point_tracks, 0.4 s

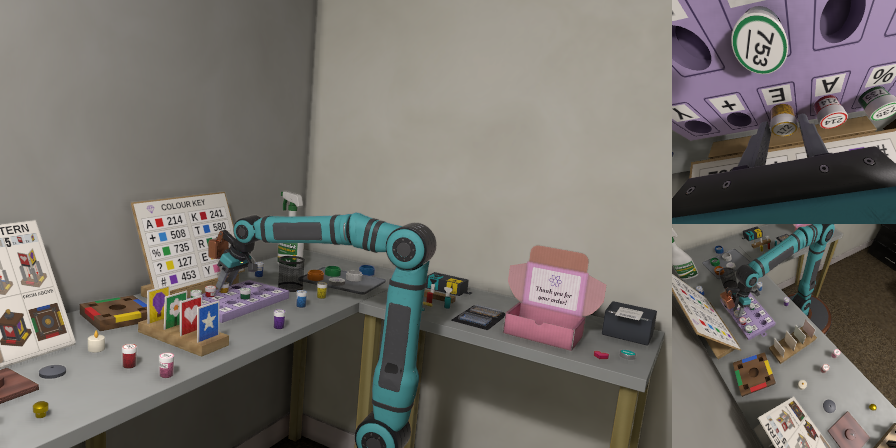R -375 200 2032, -44 81 38, -50 13 -85, 39. Camera 1609, 7 -98 -19
0: (237.0, 254.0, 1.986)
1: (229.3, 280.4, 2.057)
2: (217.6, 284.2, 2.007)

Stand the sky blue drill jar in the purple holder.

0: (237.0, 252.3, 1.986)
1: (230.3, 278.5, 2.061)
2: (216.8, 282.8, 2.002)
